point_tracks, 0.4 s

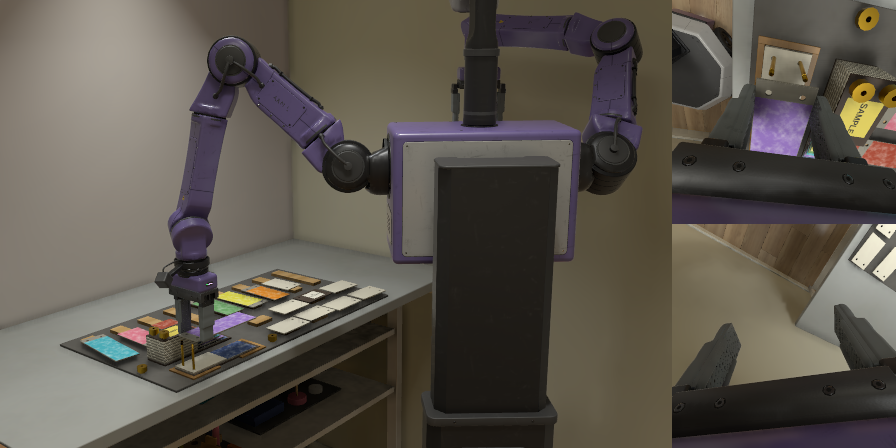R 339 -252 1930, 1 97 24, -100 1 0, 94. L -283 215 1620, 1 97 24, -78 -14 61, 55. Base. Camera 678, -1 -97 -24
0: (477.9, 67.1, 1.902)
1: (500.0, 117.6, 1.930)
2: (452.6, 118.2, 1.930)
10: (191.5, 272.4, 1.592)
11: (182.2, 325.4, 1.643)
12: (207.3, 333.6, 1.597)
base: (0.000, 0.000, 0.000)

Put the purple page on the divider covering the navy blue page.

0: (477.8, 67.1, 1.902)
1: (499.9, 117.6, 1.930)
2: (452.5, 118.2, 1.930)
10: (186.5, 274.8, 1.582)
11: (178.6, 328.4, 1.630)
12: (201.0, 335.9, 1.590)
